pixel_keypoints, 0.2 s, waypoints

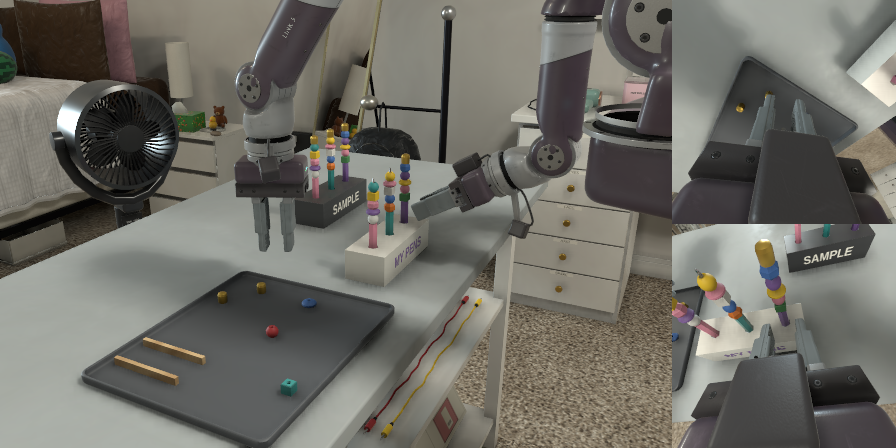R 146 -28 1044, -75 34 56, 47 -32 82, 30. L -86 24 926, 3 94 35, 99 1 -11, 25. Base. Camera 1206, -1 -94 -35

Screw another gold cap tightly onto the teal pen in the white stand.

R653432500 L422439497442557500412558495 B500500500
